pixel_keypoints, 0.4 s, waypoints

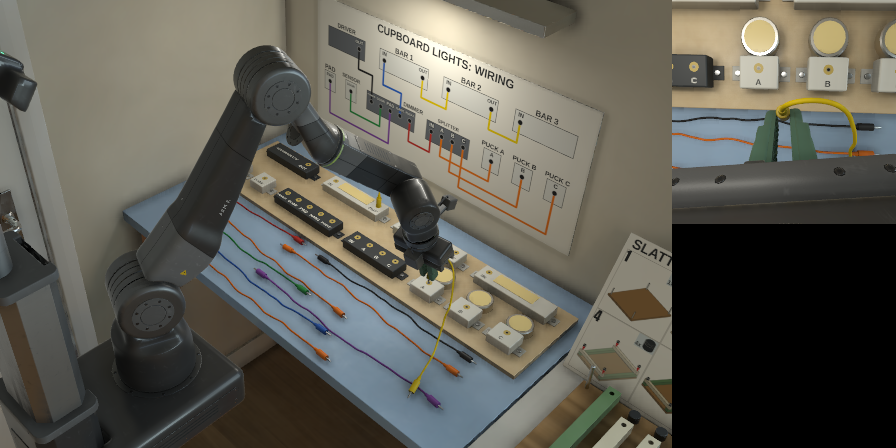R 190 98 1663, 20 58 79, 77 40 -49, 11. Camera 1233, 1 -79 -61

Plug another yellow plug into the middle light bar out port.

R614486566613512568622516574
